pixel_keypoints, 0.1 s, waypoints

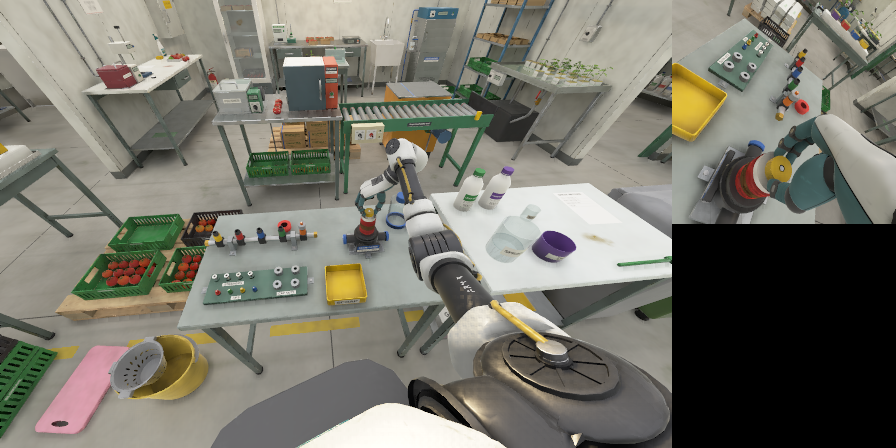R 118 -46 788, 0 69 72, -100 0 0, 23, tips 16 27 124, 24 66 125, 6 65 125, -10 43 56, -22 42 51. Base. Head -22 46. Camera 685, 0 -69 -72

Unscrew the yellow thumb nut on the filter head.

R536437500536478503528480497t500528489i498486495m500487494r501499501l500500500 B500500500 E502500
